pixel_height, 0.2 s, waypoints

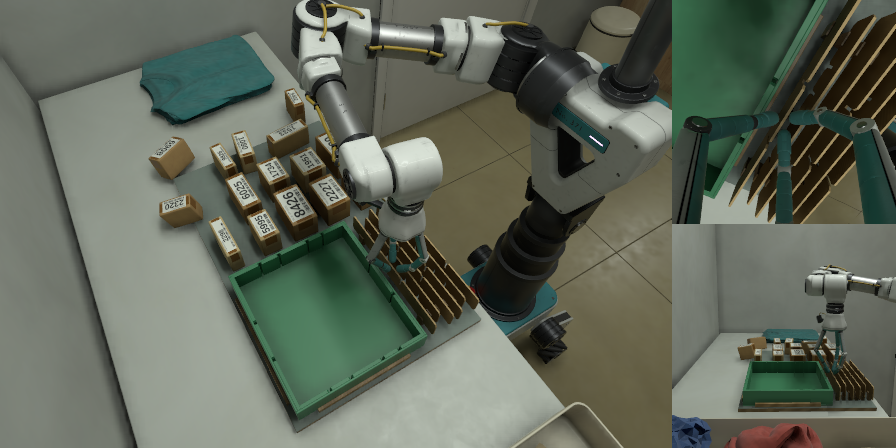R 107 800 461, 0 100 0, 86 0 50, 14, tips 0 -13 199, 11 7 200, -11 7 200. Base. Camera 875, -1 82 57, 100 1 0

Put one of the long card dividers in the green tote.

R392265070500500500499t500500500i500500500m500500500 B500500500
